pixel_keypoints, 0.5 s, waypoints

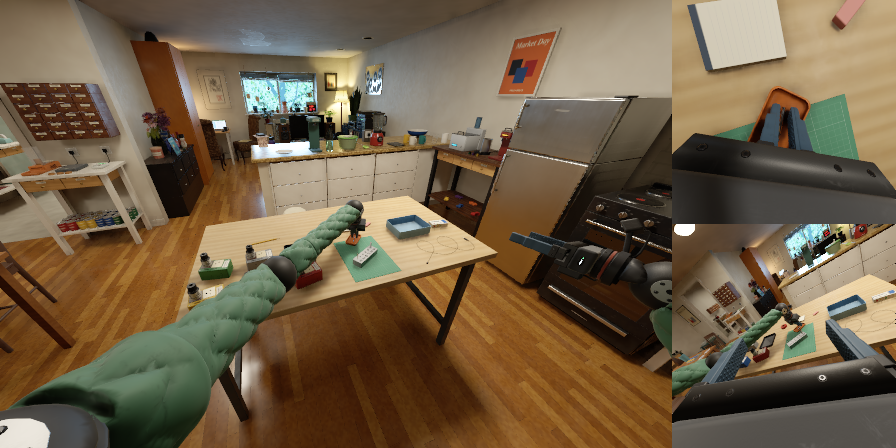R 460 33 541, -51 -36 78, 83 1 55, 110. L 99 59 1192, 8 61 79, 98 9 -16, 13. Camera 1473, 0 -87 -50

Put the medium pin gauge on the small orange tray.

R758555500678520500697518500 L517478450526503450509501458
